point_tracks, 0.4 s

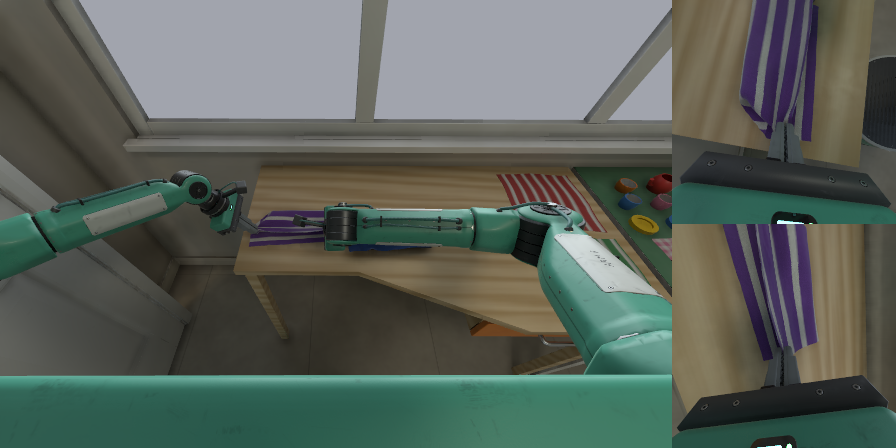R -20 17 774, -17 6 98, -1 -100 6, 2. L -243 13 780, 45 47 76, 0 85 -53, 2. Base. Head 0 52. Camera 1394, 0 -61 -79
0: (334.8, 227.0, 0.656)
1: (327.9, 232.7, 0.774)
2: (327.9, 225.1, 0.775)
10: (219.2, 206.1, 0.688)
11: (250.6, 230.7, 0.774)
12: (251.8, 224.3, 0.785)
base: (0.000, 0.000, 0.000)
head: (-0.002, 0.907)

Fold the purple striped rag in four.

0: (334.2, 230.7, 0.657)
1: (327.7, 235.0, 0.774)
2: (327.6, 227.5, 0.775)
10: (219.2, 208.6, 0.689)
11: (250.5, 232.8, 0.775)
12: (251.6, 226.9, 0.786)
